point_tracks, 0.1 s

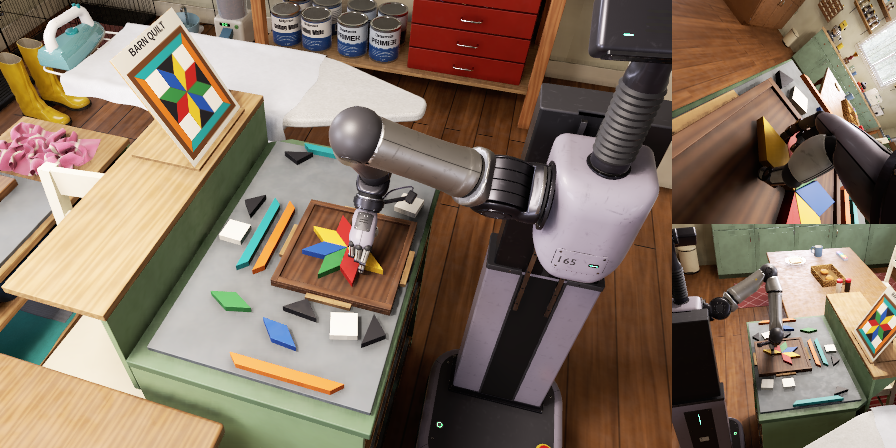R 63 77 1260, -2 70 71, -30 68 -67, 31, tips 13 9 105, 13 69 106, 5 36 62, -8 34 55. Base. Camera 1846, 0 -70 -71
0: (366.9, 219.4, 1.175)
1: (366.9, 249.8, 1.277)
2: (360.8, 266.5, 1.243)
3: (0.013, 0.009, 0.105)
4: (0.013, 0.069, 0.106)
5: (0.005, 0.036, 0.062)
6: (-0.008, 0.034, 0.055)
base: (0.000, 0.000, 0.000)

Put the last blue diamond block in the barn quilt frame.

0: (364.5, 214.8, 1.155)
1: (364.9, 245.5, 1.259)
2: (358.2, 262.8, 1.224)
4: (0.013, 0.070, 0.106)
5: (0.005, 0.037, 0.062)
